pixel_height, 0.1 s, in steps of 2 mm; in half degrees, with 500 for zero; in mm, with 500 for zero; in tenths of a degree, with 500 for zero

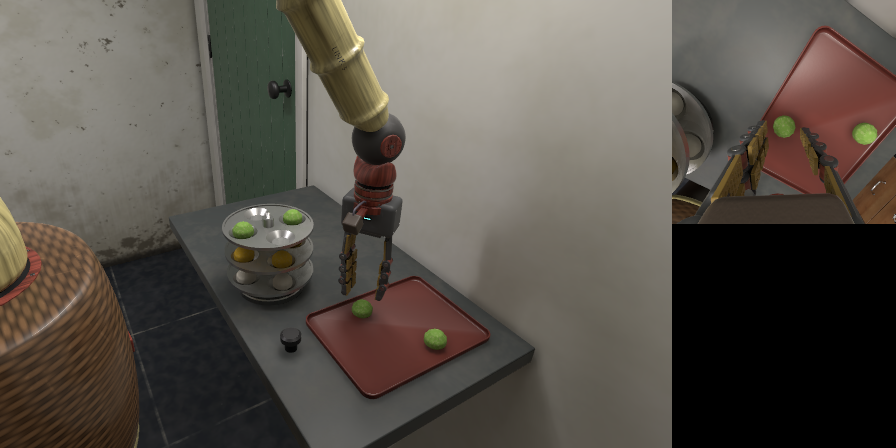R 70 491 658, -1 100 -1, 92 1 -40, 48. Base. Camera 1323, 2 49 87, 100 -4 0

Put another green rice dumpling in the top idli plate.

R363288411500500499501 B500500500
